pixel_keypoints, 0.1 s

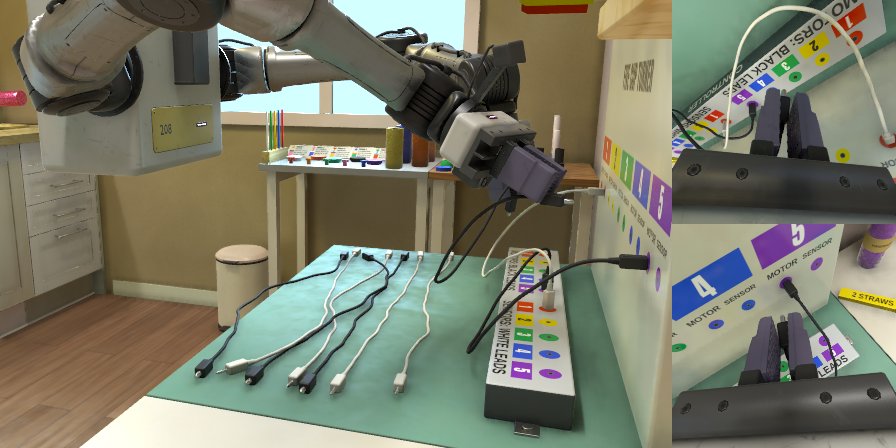R 218 -45 664, 65 58 -49, -68 15 -72, 11. L 261 -49 976, 19 97 16, 89 -24 39, 11. Base. Camera 323, 1 -98 -22

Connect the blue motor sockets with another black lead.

R621348508713428526709432536 L665346495687460478677464480 B500500500
